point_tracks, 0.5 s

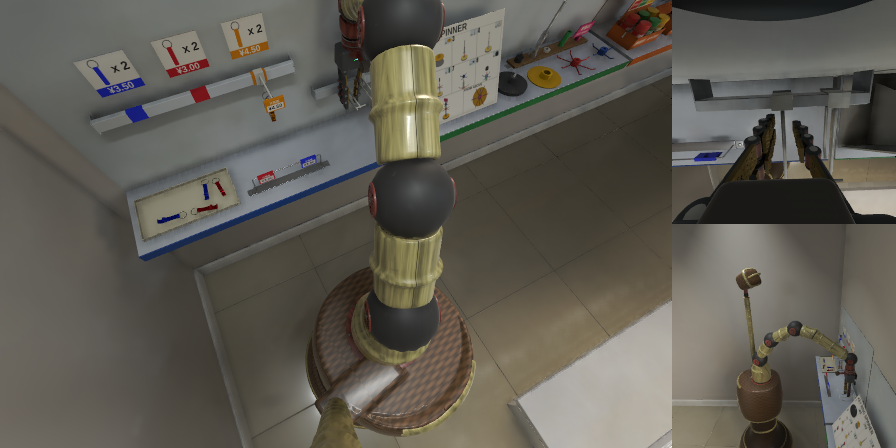R 45 -405 965, 0 44 90, 90 -39 19, 28. Base. Camera 826, 0 -45 -89
0: (351.0, 62.5, 0.857)
1: (342.4, 99.2, 0.960)
2: (355.6, 94.7, 0.970)
base: (0.000, 0.000, 0.000)

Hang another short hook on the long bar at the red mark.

0: (351.0, 62.7, 0.859)
1: (346.3, 98.0, 0.964)
2: (351.8, 96.1, 0.968)
